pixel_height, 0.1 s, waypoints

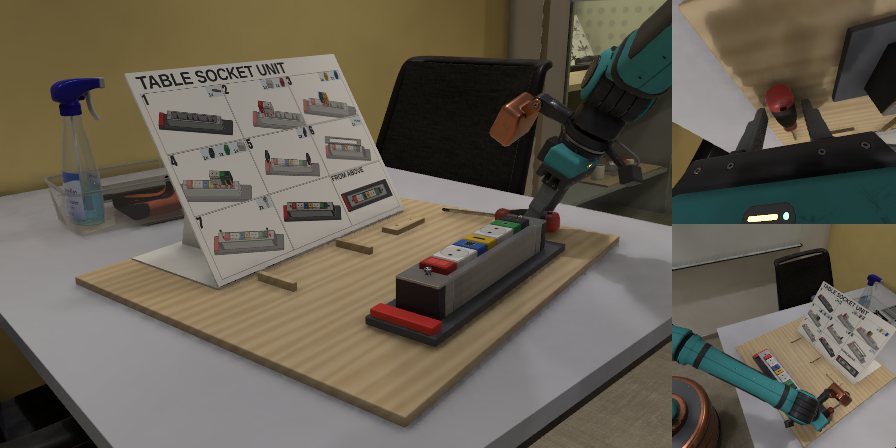R 305 296 951, -35 89 29, -64 0 -77, 48. Camera 335, -1 30 95, 100 3 0

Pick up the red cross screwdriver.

R536219029500501500500
